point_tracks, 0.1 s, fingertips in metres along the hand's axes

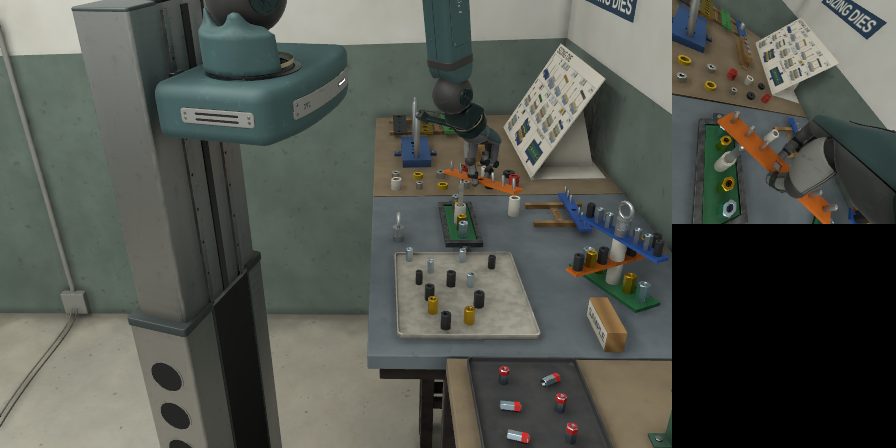R 311 -99 1313, 6 90 43, 78 -31 54, 11, tips 17 29 124, 16 65 125, 6 45 62. Base. Camera 662, -4 -89 -46
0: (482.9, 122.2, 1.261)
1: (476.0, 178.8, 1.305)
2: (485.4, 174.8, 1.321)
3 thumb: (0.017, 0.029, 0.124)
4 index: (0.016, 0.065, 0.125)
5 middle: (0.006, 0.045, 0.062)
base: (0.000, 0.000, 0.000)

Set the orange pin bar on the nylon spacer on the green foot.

0: (479.6, 120.8, 1.273)
1: (479.7, 177.1, 1.311)
2: (484.8, 174.2, 1.324)
3 thumb: (0.018, 0.047, 0.119)
4 index: (0.018, 0.047, 0.120)
5 middle: (0.006, 0.045, 0.063)
